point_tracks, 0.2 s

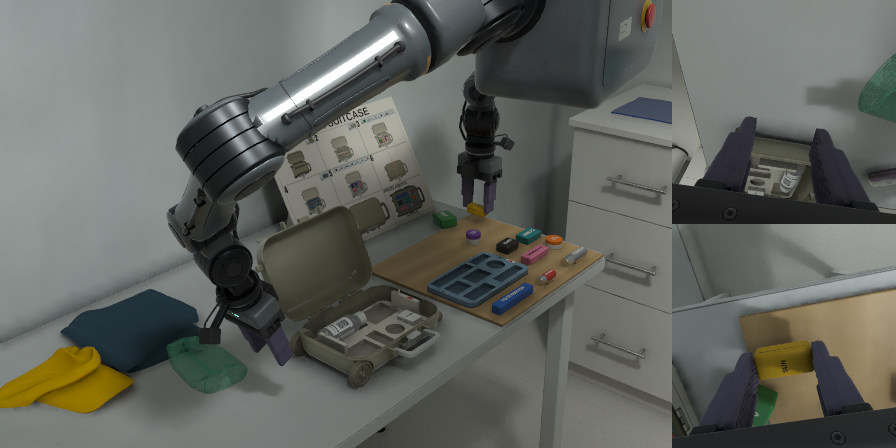R 336 -47 2062, 3 91 42, 72 27 -64, 49. L -105 200 1403, 29 72 63, -72 -26 64, 49. Base. Camera 877, -4 -91 -41
0: (479.0, 155.3, 2.011)
1: (465.3, 199.3, 2.084)
2: (489.3, 206.8, 2.040)
10: (243.4, 297.4, 1.328)
11: (255.7, 339.9, 1.425)
12: (284.8, 355.1, 1.381)
base: (0.000, 0.000, 0.000)

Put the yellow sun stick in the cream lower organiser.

0: (476.2, 147.1, 1.980)
1: (463.3, 192.4, 2.050)
2: (485.5, 199.2, 2.010)
10: (243.3, 297.6, 1.328)
11: (255.6, 340.0, 1.425)
12: (284.7, 355.2, 1.381)
